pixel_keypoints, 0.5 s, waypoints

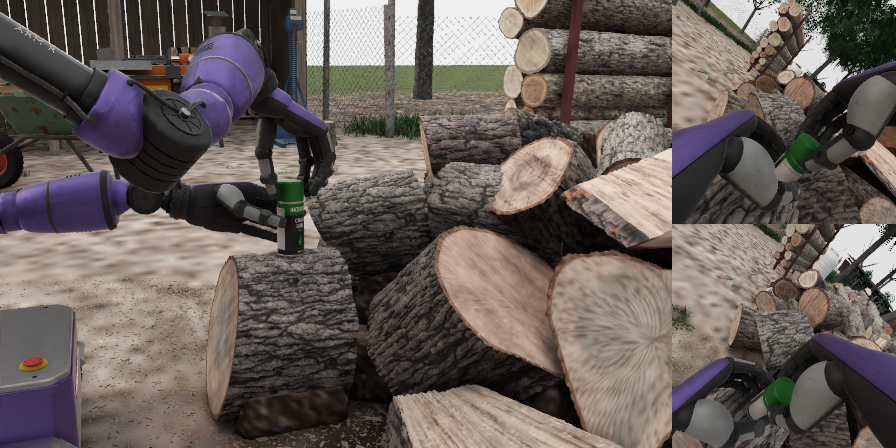R -112 -87 1513, -1 98 20, 75 -13 65, 56, tips 27 41 217, 37 124 220, 7 124 219, -22 119 213, -48 123 191. L -118 -15 1530, 87 35 -35, -43 18 -89, 59, tips 27 -39 217, 37 -125 220, 7 -125 219, -22 -121 213, -48 -123 191. Camera 827, 1 -97 -26

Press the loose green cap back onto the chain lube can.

R452378502441455505462452499t502523495i499485497m500494499l500500500 L409464500444492504457486496t499477495i499515497m500508497r500502499l500500500
